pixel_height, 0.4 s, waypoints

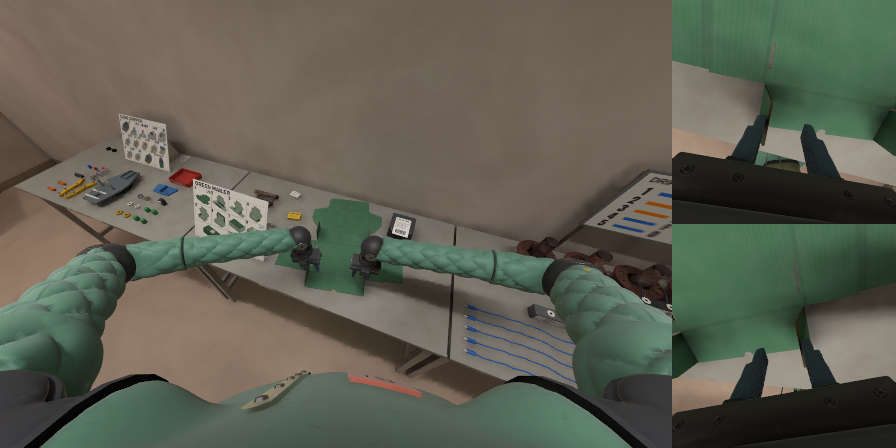R 99 844 435, -14 99 3, 98 14 -17, 42. L -104 847 470, 13 99 -1, 98 -13 -17, 44. Base. Head 0 50. Camera 941, 0 76 64, 100 0 0

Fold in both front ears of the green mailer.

R348279037501500513482 L321274034496501486480 B500500500 E500500
